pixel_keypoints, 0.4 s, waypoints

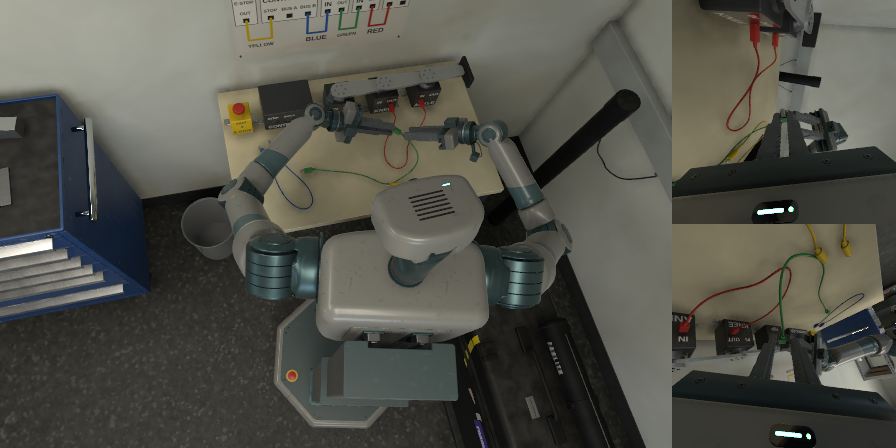R 236 -286 1464, -81 -11 57, -53 55 -65, 28. L 171 -303 1482, 94 7 33, 30 -60 -74, 12. Base. Camera 1395, 8 -35 -93

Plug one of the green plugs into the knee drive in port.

R597363516566359516560369516 L518350500553354503551361497 B500500500
